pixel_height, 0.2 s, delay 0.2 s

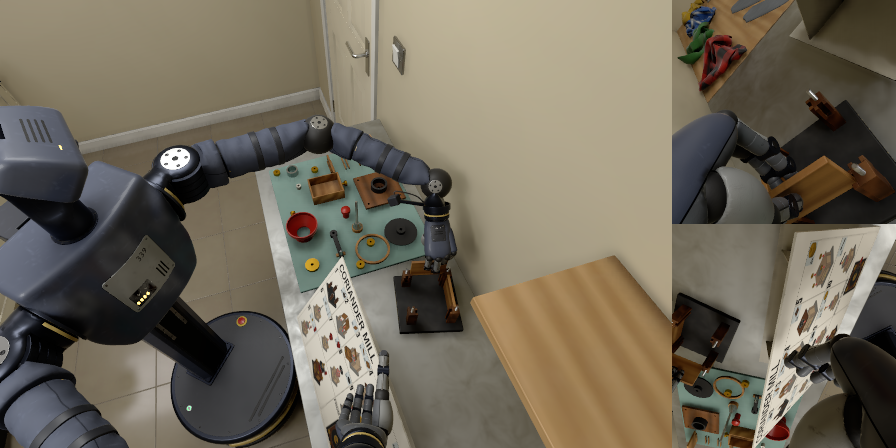R 26 645 146, 17 24 96, -10 97 -23, 96, tips 15 -12 123, 21 106 124, 4 106 125, -13 107 122, -28 104 102. L 184 882 481, 4 100 -3, -2 3 100, 2, tips 15 -38 124, 23 -55 125, 6 -55 125, -10 -43 56, -22 -41 51. Base. Camera 1019, -6 82 57, 100 7 0

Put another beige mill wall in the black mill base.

R379376374t500500500r500500500 L429263133500500502498t501481493i498511495m500510495r500500500l501501501 B500500500
